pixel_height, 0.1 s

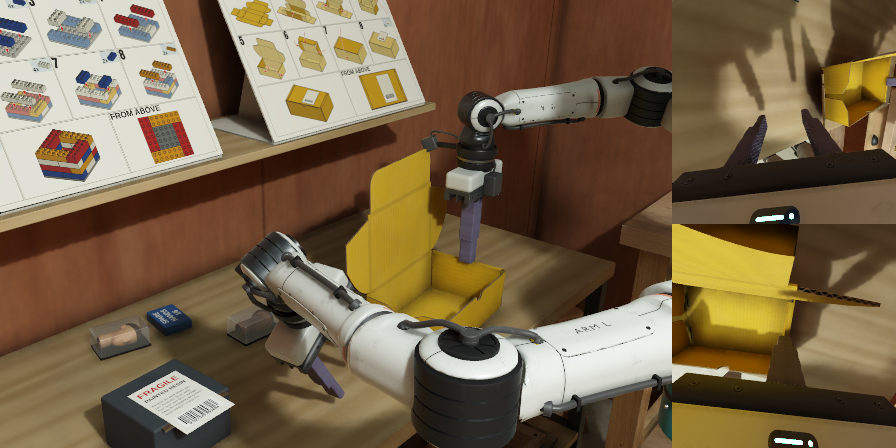R 240 530 1187, -1 100 0, 58 1 82, 0. L 19 561 869, 33 82 47, 46 -57 68, 61. Base. Camera 618, 0 37 93, 100 -1 0

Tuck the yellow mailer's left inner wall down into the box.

R466259077500500499500 L360344073500500500500 B500500500
